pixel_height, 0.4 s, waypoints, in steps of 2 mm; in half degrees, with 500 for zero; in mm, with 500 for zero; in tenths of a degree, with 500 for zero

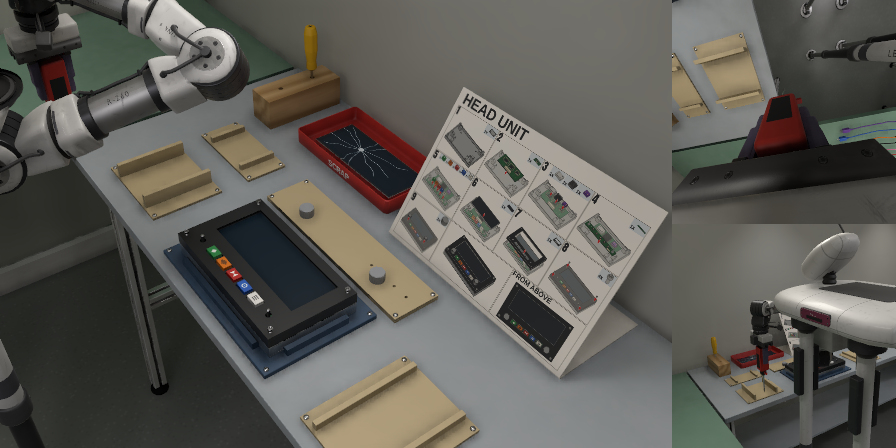R -492 709 1192, 0 100 1, -81 0 -58, 42. Base. Camera 1804, 1 65 76, 100 -1 0

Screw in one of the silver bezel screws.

R119118549499500500490 B500500500
